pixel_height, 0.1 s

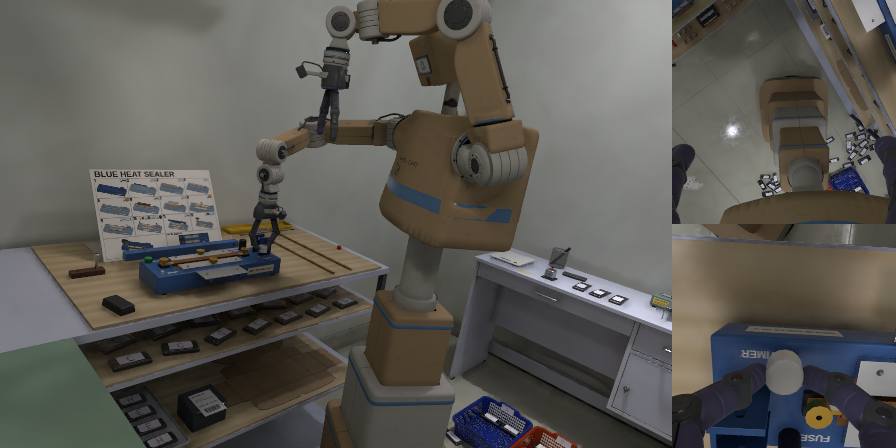R -166 484 1435, 1 100 0, -71 1 -70, 21, tips 0 -19 146, 0 19 146. L -12 74 1101, 0 100 0, -23 0 97, 126, tips 0 75 146, 0 -74 147. Base. Camera 600, 4 25 97, 99 -15 0

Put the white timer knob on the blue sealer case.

R259246111499502501485t500516494i500476489 L326131526 B500500500
